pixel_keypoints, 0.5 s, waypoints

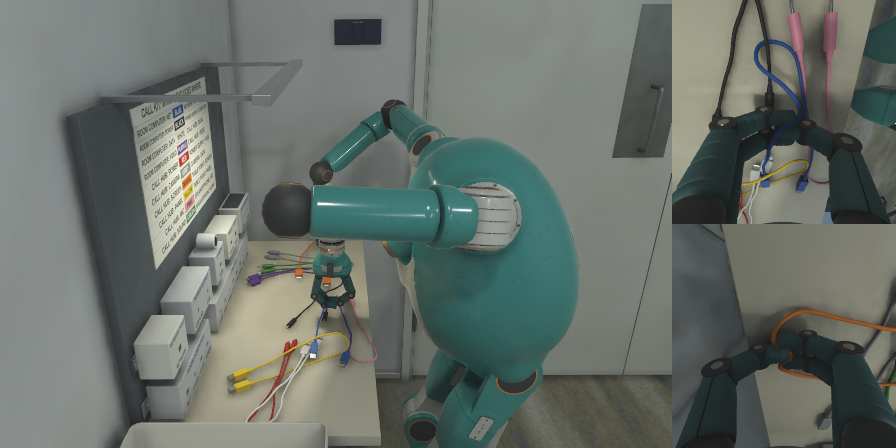R -41 63 1634, 2 93 38, -1 38 -93, 0, tips 0 -2 125, 12 0 128, -12 3 127. L -8 198 1223, 1 92 38, 100 3 -9, 0, tips 0 -1 126, 12 3 127, -12 5 127. Base. Camera 682, -1 -93 -38

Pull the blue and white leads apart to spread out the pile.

R485476500t500514491i500487491m500487493 L500548521505614520496614520t500487489i500512492m500511491 B500500500
